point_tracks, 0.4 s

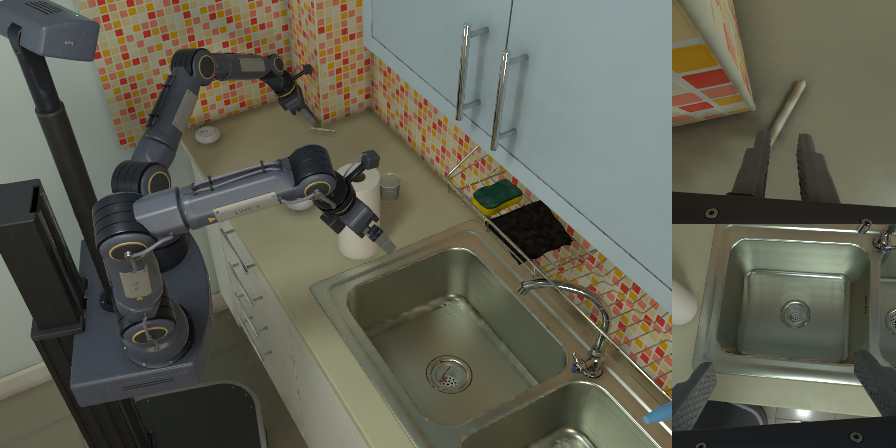R 58 11 1334, 43 42 80, 60 52 -60, 110. L -79 -331 2243, 52 56 65, 18 67 -72, 21. Base. Camera 1339, -4 -73 -68
0: (338.8, 199.8, 1.238)
1: (345.2, 210.6, 1.373)
2: (389.4, 247.9, 1.295)
10: (287.9, 90.5, 2.165)
11: (310.7, 120.3, 2.228)
12: (308.7, 113.0, 2.257)
base: (0.000, 0.000, 0.000)

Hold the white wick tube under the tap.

0: (339.0, 199.8, 1.238)
1: (345.3, 210.6, 1.373)
2: (389.5, 247.9, 1.295)
10: (290.3, 99.6, 2.188)
11: (318.8, 124.3, 2.243)
12: (316.7, 116.9, 2.273)
